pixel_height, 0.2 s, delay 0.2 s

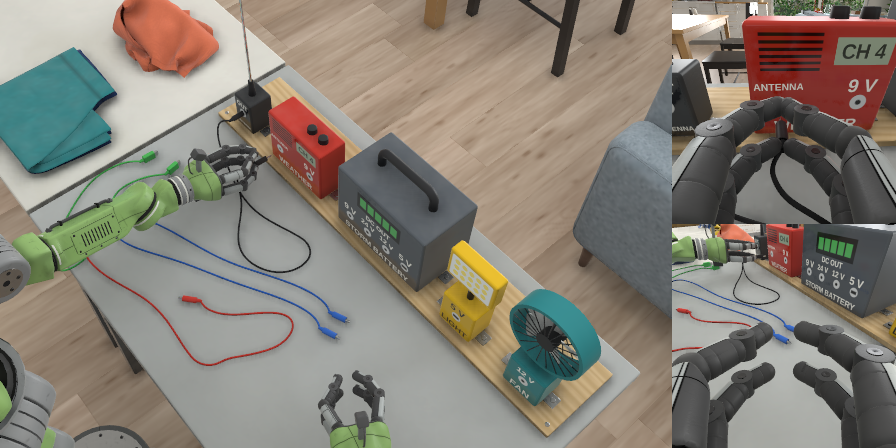R 18 1196 500, -16 27 95, 99 0 16, 15, tips 18 -15 146, 18 16 147, -18 15 147, -18 -16 147. L -181 1249 1024, 80 15 58, 59 1 -81, 0, tips 18 2 147, 18 -6 149, -18 -9 148, -18 7 147. Base. Camera 1331, 0 82 57, 100 0 0

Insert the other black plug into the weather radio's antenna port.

R347386135500500500501t500500500i500500500m500500500r500500500 L258155082503500496500t500469478i500546464m500544467r500458468 B500500500
